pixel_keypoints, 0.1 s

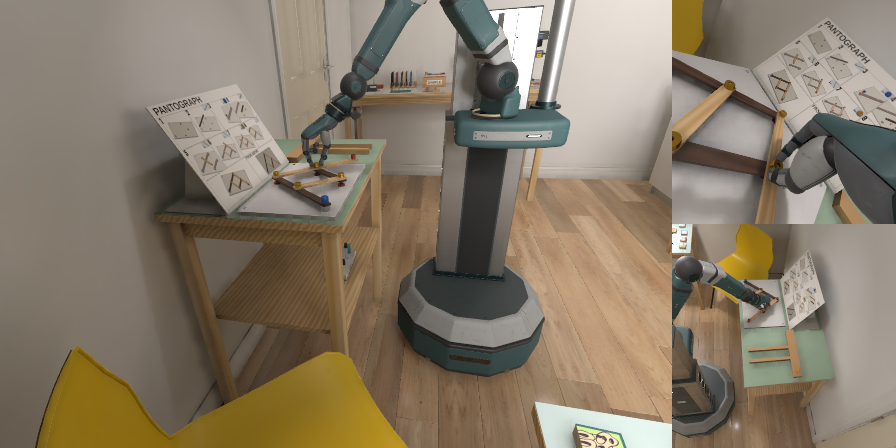R -59 -186 1076, 0 89 45, -99 7 -14, 5, tips 15 32 124, 16 60 126, 6 44 70. Base. Camera 1174, -7 -89 -46

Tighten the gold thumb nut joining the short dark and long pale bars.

R478344500485405501474406500t501495500i500504500m500500500 B500500500
